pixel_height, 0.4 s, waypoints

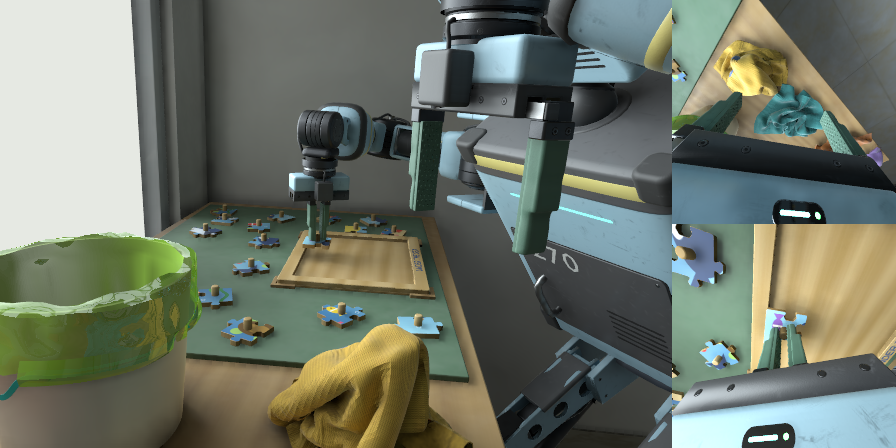R -25 287 969, 0 100 0, 95 0 30, 11. L 104 87 365, 0 100 0, 43 0 -90, 110. Base. Camera 348, 1 26 96, 100 -4 0

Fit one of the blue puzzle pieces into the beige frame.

R317241044500500500489 B500500500
